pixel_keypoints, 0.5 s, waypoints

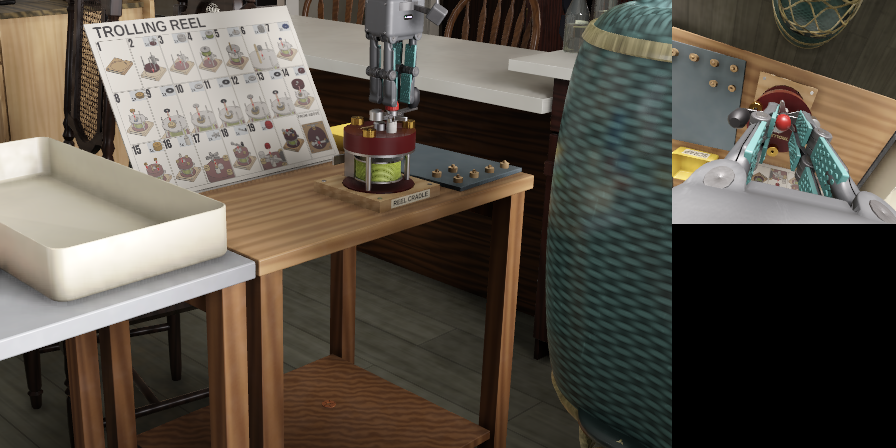R 87 -207 1525, -2 94 33, -73 22 -65, 25. Camera 473, 1 -95 -33

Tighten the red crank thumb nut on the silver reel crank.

R557189500562301501546308499
